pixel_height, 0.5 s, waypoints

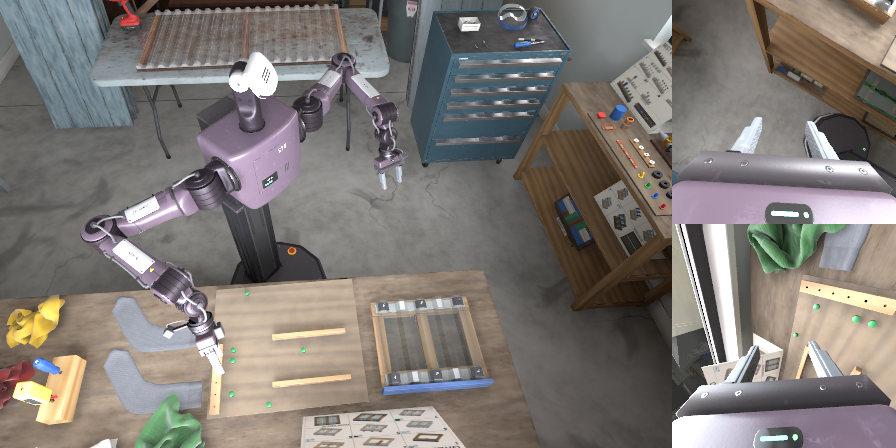R -315 1162 335, 25 83 -51, -30 56 77, 70. L 240 1199 1047, 20 93 -32, -87 1 -50, 62. Base. Camera 1404, 1 82 58, 100 -2 0

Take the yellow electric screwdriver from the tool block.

R218360242500500500500 L391181205500500500500 B456455500
